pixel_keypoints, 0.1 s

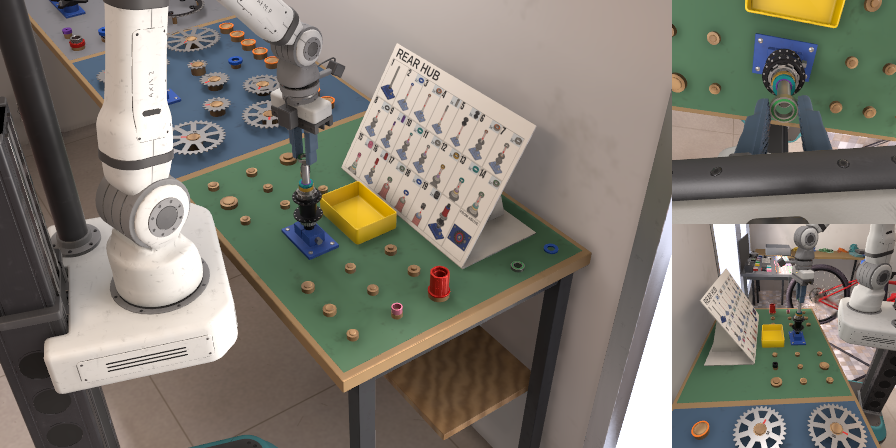R -59 -130 1510, 4 79 61, 74 39 -55, 25. Camera 1023, -3 -79 -61

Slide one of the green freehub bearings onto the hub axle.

R464316504460396503475407505
